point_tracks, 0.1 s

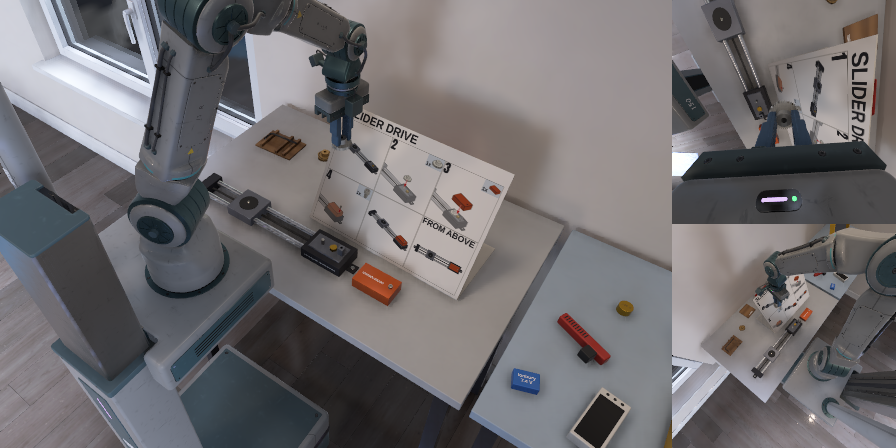R 12 -188 1142, -1 69 72, 73 -49 47, 20. Base. Camera 960, 0 -69 -72
0: (341.5, 86.9, 1.055)
1: (333.7, 139.6, 1.133)
2: (347.2, 132.0, 1.152)
base: (0.000, 0.000, 0.000)

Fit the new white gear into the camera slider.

0: (334.8, 117.4, 1.071)
1: (331.2, 165.5, 1.152)
2: (337.4, 161.2, 1.162)
